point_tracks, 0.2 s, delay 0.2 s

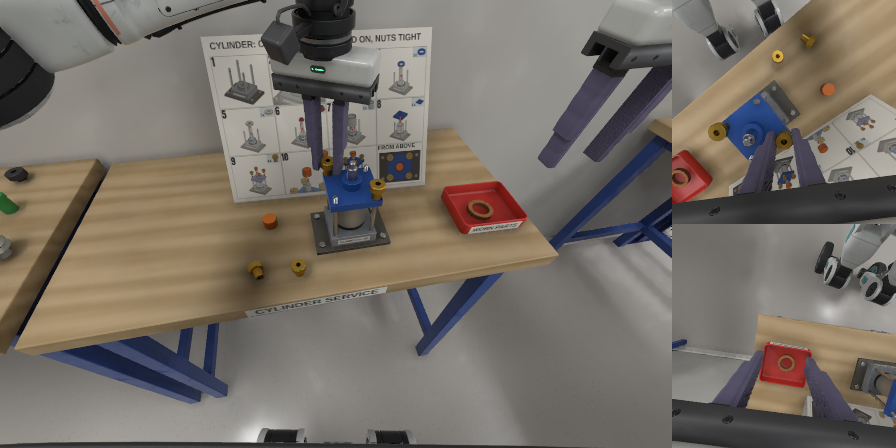R 326 -97 374, 0 64 77, -98 14 -12, 62. L -13 -101 450, 0 64 77, -95 -25 21, 24. Base. Head 0 50. Camera 424, 0 -64 -77
0: (651.8, 54.0, 0.281)
1: (599.8, 148.5, 0.379)
2: (546.7, 155.3, 0.369)
10: (324.8, 87.2, 0.358)
11: (314.5, 159.1, 0.454)
12: (339.6, 164.5, 0.445)
base: (0.000, 0.000, 0.000)
head: (0.009, 0.878)

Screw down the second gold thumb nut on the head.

10: (324.9, 87.0, 0.357)
11: (314.4, 154.2, 0.463)
12: (340.2, 169.5, 0.437)
